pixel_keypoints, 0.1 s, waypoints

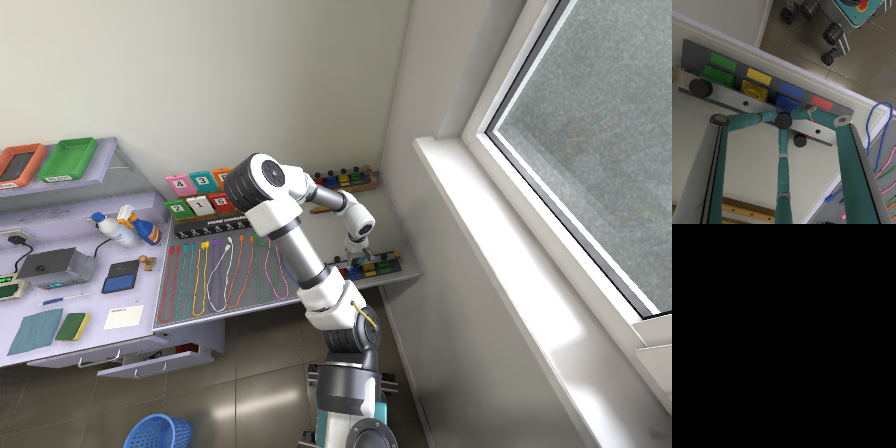R 70 152 1016, 0 55 83, -100 6 -4, 24, tips 0 -19 200, 16 9 200, -17 8 200. Base. Head -84 56. Camera 996, 0 -55 -83

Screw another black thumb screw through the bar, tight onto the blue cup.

R518534500520558496513553504t500510497i492496497m512494496 B500500500 E505500
